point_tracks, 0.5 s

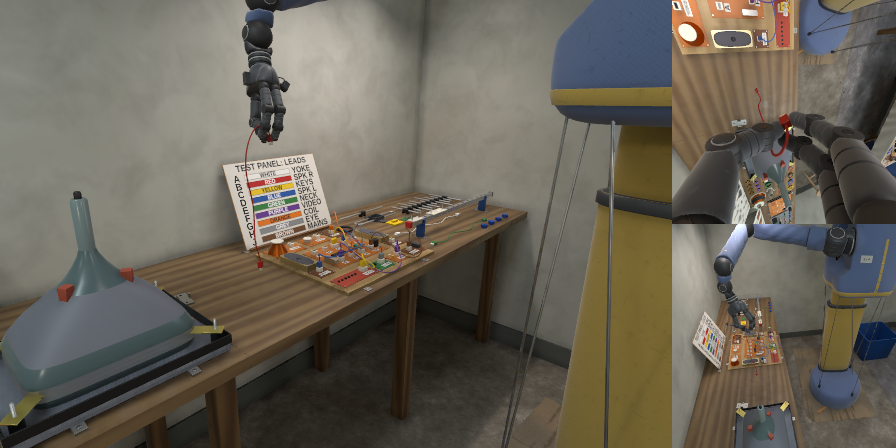R -178 -231 1073, 10 99 -10, 61 -15 -78, 0, tips 0 -11 176, 15 15 179, -15 3 175. Base. Camera 1232, 0 -96 -29
0: (261.2, 87.3, 1.086)
1: (263.3, 133.5, 1.081)
2: (267.1, 131.1, 1.065)
3: (0.000, -0.011, 0.176)
4: (0.015, 0.015, 0.179)
5: (-0.015, 0.003, 0.175)
base: (0.000, 0.000, 0.000)

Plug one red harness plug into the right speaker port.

0: (255.4, 78.6, 1.095)
1: (257.8, 124.2, 1.088)
2: (261.9, 121.5, 1.073)
3: (0.000, 0.000, 0.172)
4: (0.015, -0.001, 0.172)
5: (-0.015, 0.001, 0.174)
